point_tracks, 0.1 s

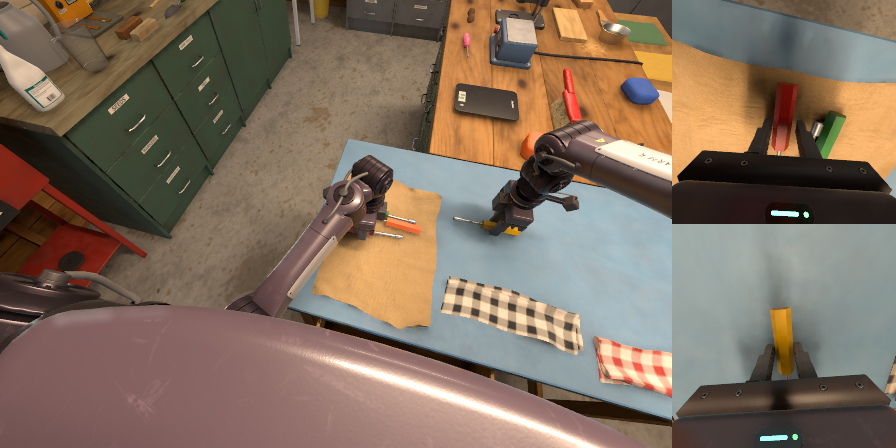R 421 5 722, 0 51 86, -26 83 -49, 28. L 72 14 719, 0 51 86, 17 -85 51, 34. Base. Camera 1517, 0 -52 -86
0: (520.7, 198.0, 0.619)
1: (494.1, 217.3, 0.734)
2: (494.6, 232.5, 0.710)
10: (366.7, 201.7, 0.616)
11: (363.4, 219.6, 0.733)
12: (361.0, 237.0, 0.706)
base: (0.000, 0.000, 0.000)

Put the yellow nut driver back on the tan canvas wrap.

0: (520.7, 197.9, 0.619)
1: (494.1, 217.7, 0.734)
2: (494.6, 232.2, 0.711)
10: (366.3, 202.1, 0.618)
11: (363.1, 220.2, 0.734)
12: (360.7, 237.2, 0.707)
